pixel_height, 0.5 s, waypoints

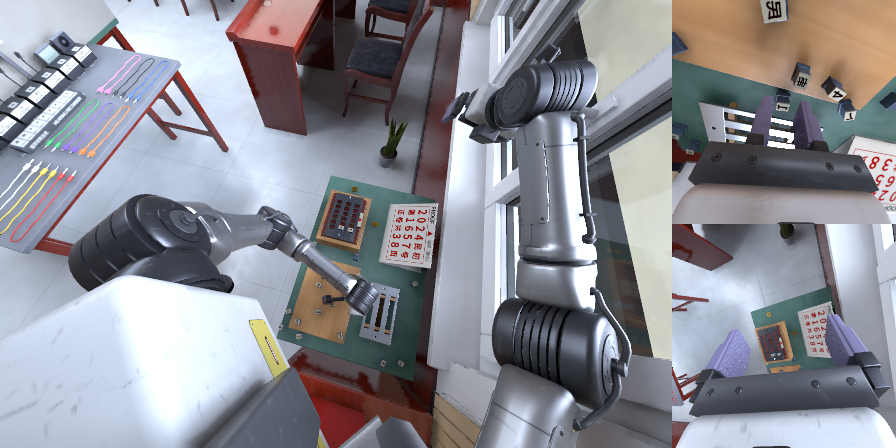R 286 357 372, 5 82 57, 91 19 -36, 94. L 72 821 44, 0 100 0, 15 0 99, 28. Base. Head 57 68. Camera 874, 0 93 37, 100 0 0

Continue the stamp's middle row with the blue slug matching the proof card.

R471122518 L356300028500498500500 B500500500
